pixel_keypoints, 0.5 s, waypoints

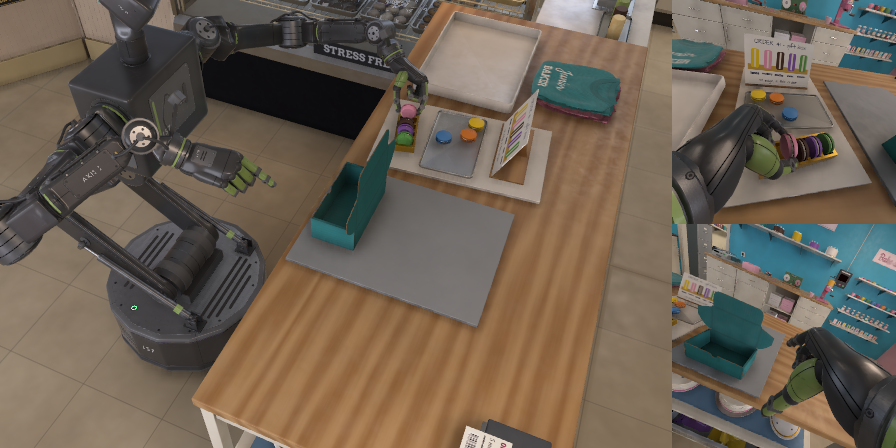R -176 -82 1255, 43 45 78, 87 4 -50, 72, tips 15 -12 123, 15 106 124, 6 43 74, -10 40 66, -21 39 60. L 194 -307 1683, -14 99 4, -98 -14 11, 23, tips 15 -20 125, 15 -73 126, 6 -43 68, -9 -41 61, -21 -40 55. Base. Camera 1114, 1 -67 -75

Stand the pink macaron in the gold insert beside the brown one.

R376389500394437499428438501t500500500i500500500m500500500r500500500l500500500 L577266505566331505577333506t500496499i501505499m500500501r500500500l500500500 B500500500
